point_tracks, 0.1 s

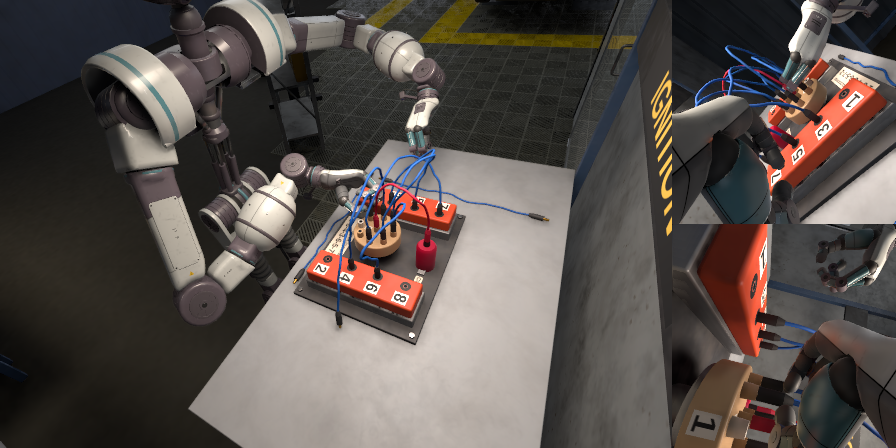R 102 -47 960, 56 73 -39, 83 -53 18, 7, tips 24 38 133, 26 78 135, 8 54 92. L 279 -218 1080, 28 89 36, 52 -46 72, 6, tips 24 -39 133, 26 -77 135, 9 -54 93. Base. Camera 807, -14 -70 -70
0: (346.8, 177.6, 1.007)
1: (366.9, 208.9, 0.957)
2: (374.7, 203.9, 0.962)
3: (0.024, 0.038, 0.133)
4: (0.026, 0.078, 0.135)
5: (0.008, 0.054, 0.092)
10: (415.1, 117.1, 1.037)
11: (423.7, 153.5, 1.090)
12: (421.0, 156.0, 1.071)
13: (0.024, -0.039, 0.133)
14: (0.026, -0.077, 0.135)
15: (0.009, -0.054, 0.093)
base: (0.000, 0.000, 0.000)

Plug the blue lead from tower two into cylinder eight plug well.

0: (343.9, 175.0, 1.013)
1: (364.2, 205.8, 0.963)
2: (371.8, 200.9, 0.968)
3: (0.024, 0.039, 0.133)
5: (0.008, 0.055, 0.092)
10: (415.1, 117.0, 1.037)
11: (423.7, 153.4, 1.090)
12: (421.0, 156.0, 1.071)
